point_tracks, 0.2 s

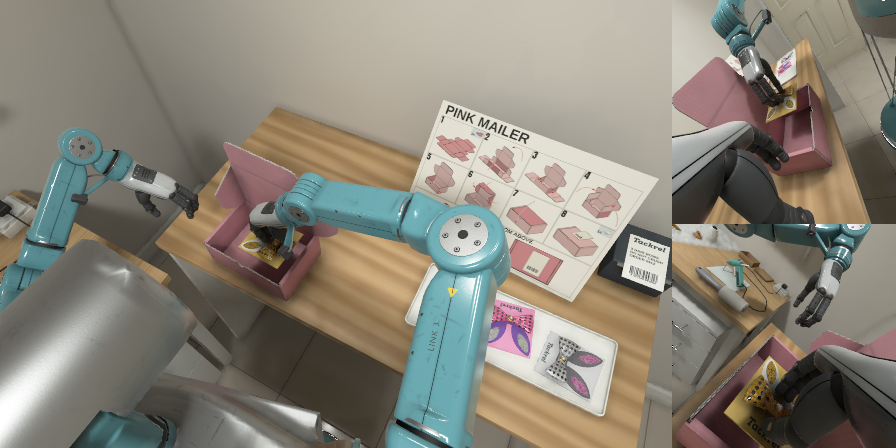R -130 36 880, 6 56 83, -85 -40 33, 31, tips 15 25 124, 21 71 126, 4 71 125. L -360 -26 917, 6 55 84, -100 1 6, 62, tips 15 -8 125, 21 -85 126, 4 -85 126. Base. Camera 873, -6 -55 -83
0: (262.2, 206.6, 0.780)
1: (283.6, 245.1, 0.871)
2: (264.2, 235.0, 0.888)
3: (0.015, 0.025, 0.124)
4: (0.021, 0.071, 0.126)
5: (0.004, 0.071, 0.125)
10: (148.7, 176.3, 0.816)
11: (154.1, 211.3, 0.919)
12: (190.3, 211.0, 0.914)
13: (0.015, -0.008, 0.125)
14: (0.021, -0.085, 0.126)
15: (0.004, -0.085, 0.126)
base: (0.000, 0.000, 0.000)

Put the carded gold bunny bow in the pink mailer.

0: (255.1, 202.3, 0.789)
1: (274.1, 239.1, 0.883)
2: (260.6, 232.0, 0.895)
3: (0.016, 0.037, 0.121)
4: (0.020, 0.063, 0.124)
5: (0.004, 0.067, 0.124)
10: (148.7, 176.4, 0.817)
11: (154.0, 211.4, 0.919)
12: (190.4, 211.1, 0.914)
14: (0.021, -0.086, 0.126)
